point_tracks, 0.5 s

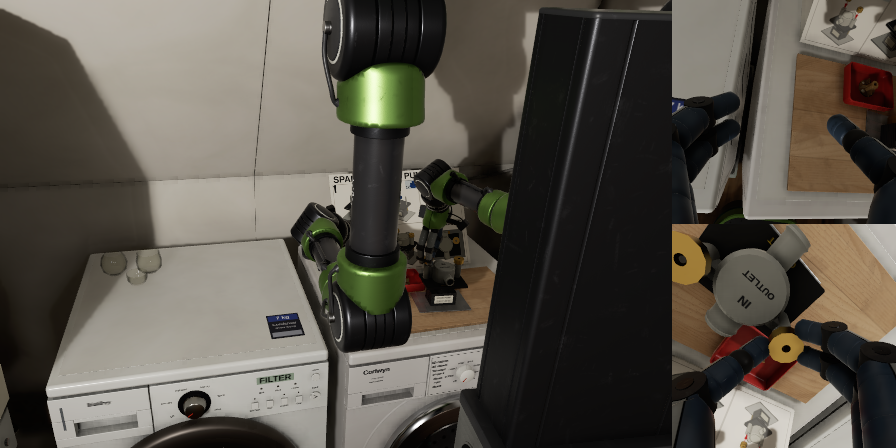R 240 87 1415, -12 93 34, -50 24 -83, 17, tips 0 -18 145, 12 17 146, -12 16 146. L 11 80 1295, -6 41 91, 95 -26 18, 67, tips 0 43 145, 12 -41 146, -12 -42 147. Base. Camera 772, 3 -92 -40
0: (436.1, 213.1, 1.375)
1: (430.4, 254.5, 1.431)
2: (425.1, 258.7, 1.400)
3: (0.000, -0.018, 0.145)
4: (0.012, 0.017, 0.146)
5: (-0.012, 0.016, 0.146)
10: (343.5, 236.9, 1.186)
11: (356.9, 251.8, 1.303)
12: (322.0, 261.7, 1.287)
13: (0.000, 0.043, 0.145)
14: (0.012, -0.041, 0.146)
15: (-0.012, -0.042, 0.147)
base: (0.000, 0.000, 0.000)

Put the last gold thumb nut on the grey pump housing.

0: (438.1, 217.1, 1.357)
1: (432.8, 259.0, 1.411)
2: (424.1, 257.1, 1.414)
3: (0.000, -0.008, 0.141)
4: (0.012, 0.010, 0.143)
5: (-0.012, 0.005, 0.141)
10: (343.5, 236.9, 1.187)
11: (357.0, 251.8, 1.304)
12: (321.9, 261.7, 1.287)
14: (0.012, -0.042, 0.147)
15: (-0.012, -0.043, 0.147)
